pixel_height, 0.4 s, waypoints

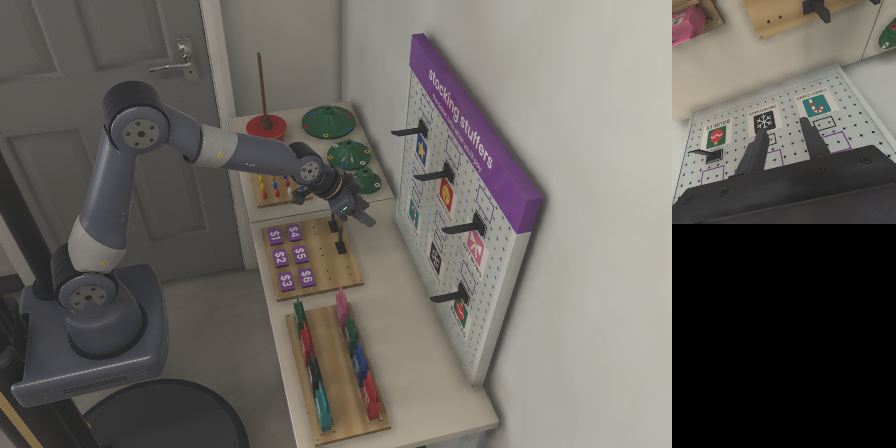R 63 945 979, 60 78 16, -23 -3 97, 44. Base. Camera 1177, 0 71 71, 100 0 0

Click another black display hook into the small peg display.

R345209154487495548500 B500500500
